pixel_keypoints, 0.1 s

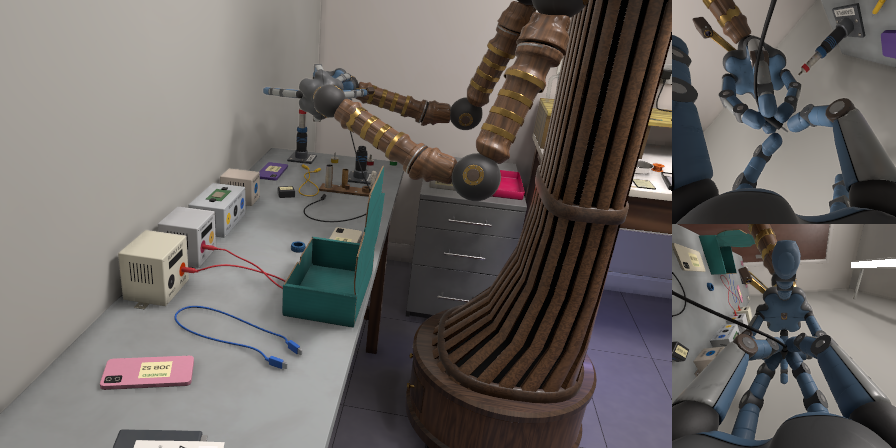R -31 -394 1766, -24 27 -93, -66 -75 -5, 10, tips 0 -14 179, 15 1 179, 1 16 180, -16 -1 178. L -61 -393 1757, -16 -30 94, -3 95 30, 18, tips 0 20 163, 143 0 160, -1 -18 163, -143 0 160. Base. Camera 1465, 5 -91 -42

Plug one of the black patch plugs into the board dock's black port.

R498298500491306500486298500t500514492i480499488m499477487r519501489 L484307500478309499479293501t500499500i502500498m500499500r498500498 B500500500
